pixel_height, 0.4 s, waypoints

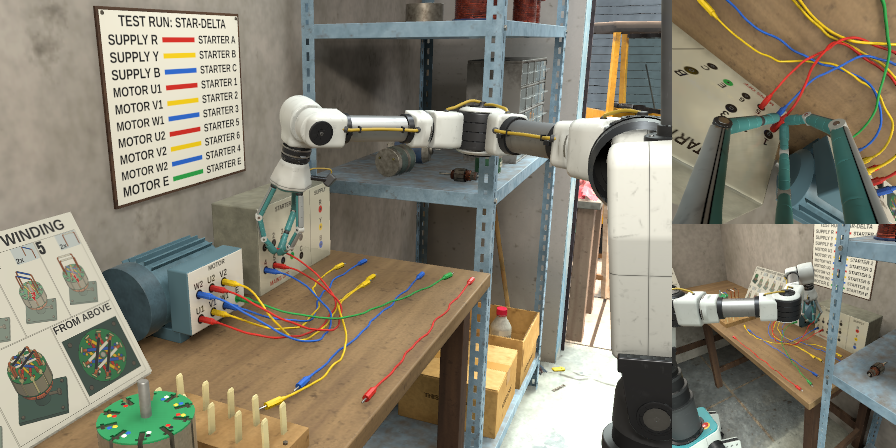R -128 424 1325, -21 97 11, -31 4 -95, 6, tips 0 -14 199, 6 4 197, -6 4 198. Base. Camera 533, 0 27 96, 100 1 0

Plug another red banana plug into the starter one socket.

R274245115500501500498t501521491i490485493m505487495 B500500500
